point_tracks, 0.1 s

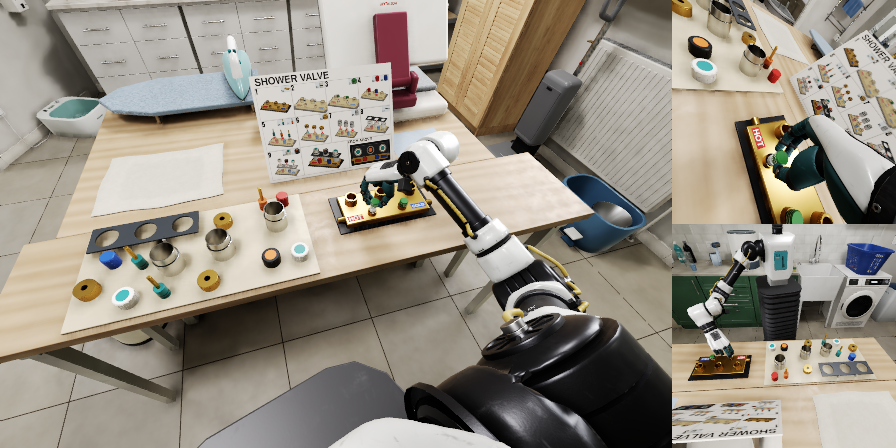R 105 -60 764, -2 63 78, -84 -42 33, 16, tips 15 32 124, 24 62 125, 6 63 125, -10 43 56, -22 42 51. Base. Camera 630, 2 -63 -78
0: (380.9, 164.8, 0.671)
1: (380.6, 203.1, 0.758)
2: (368.7, 197.8, 0.770)
3: (0.015, 0.032, 0.124)
4: (0.024, 0.062, 0.125)
5: (0.006, 0.063, 0.125)
6: (-0.010, 0.043, 0.056)
7: (-0.022, 0.042, 0.051)
base: (0.000, 0.000, 0.000)

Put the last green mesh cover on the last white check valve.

0: (379.7, 168.6, 0.679)
1: (377.0, 205.0, 0.768)
2: (370.2, 201.9, 0.775)
3: (0.017, 0.046, 0.119)
4: (0.022, 0.054, 0.123)
5: (0.006, 0.057, 0.123)
7: (-0.021, 0.042, 0.051)
